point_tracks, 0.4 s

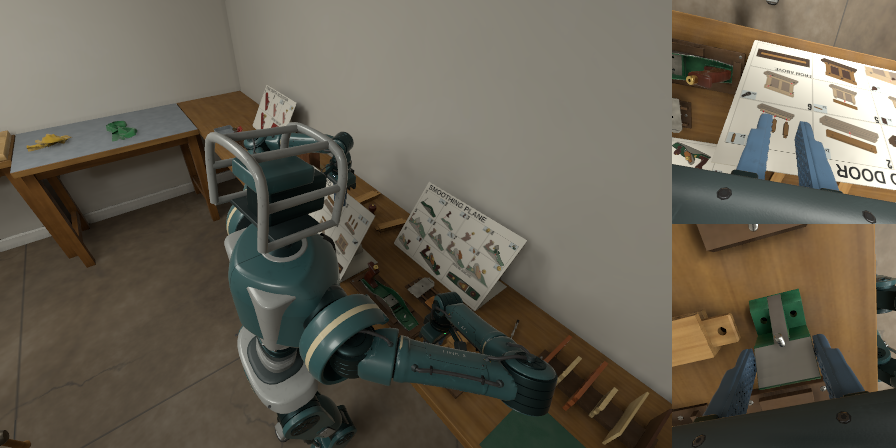R 297 375 998, -1 77 64, -83 35 -44, 53. L 13 -80 1104, -1 76 65, -55 -55 63, 23. Base. Camera 1826, 0 -76 -65
0: (439.9, 322.3, 0.921)
1: (439.6, 338.5, 1.014)
2: (423.0, 350.8, 0.982)
10: (339.5, 169.1, 1.026)
11: (335.3, 196.4, 1.118)
12: (342.3, 202.8, 1.091)
base: (0.000, 0.000, 0.000)

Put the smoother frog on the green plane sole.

0: (440.4, 320.9, 0.916)
1: (438.7, 338.3, 1.006)
2: (424.9, 348.5, 0.980)
